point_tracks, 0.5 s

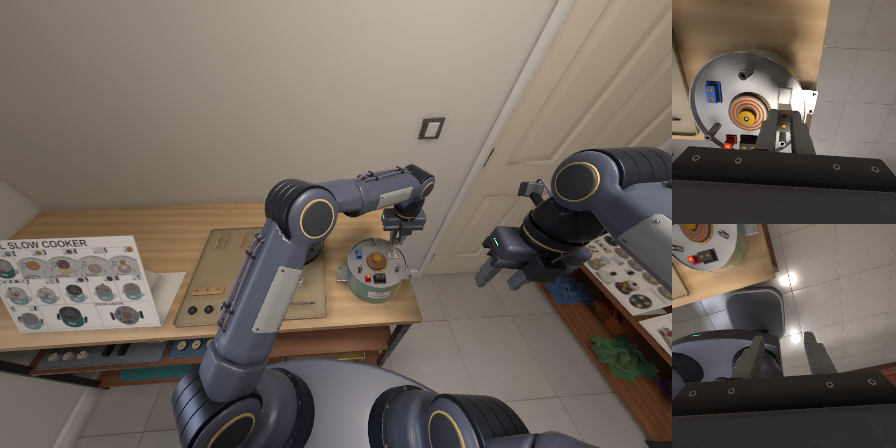R 295 104 408, 0 68 74, 99 8 -7, 48. L 188 52 699, 0 68 74, 100 -2 2, 15. Base. Camera 1593, 0 -68 -74
0: (542.0, 238.7, 0.320)
1: (477.9, 278.1, 0.410)
2: (516.8, 281.8, 0.405)
10: (404.0, 212.2, 0.611)
11: (400.8, 239.5, 0.700)
12: (389.7, 239.7, 0.699)
base: (0.000, 0.000, 0.000)

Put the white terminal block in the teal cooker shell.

0: (541.5, 238.6, 0.319)
1: (477.5, 278.1, 0.410)
2: (516.5, 281.8, 0.405)
10: (404.0, 214.1, 0.618)
11: (398.4, 241.0, 0.706)
12: (392.1, 241.1, 0.706)
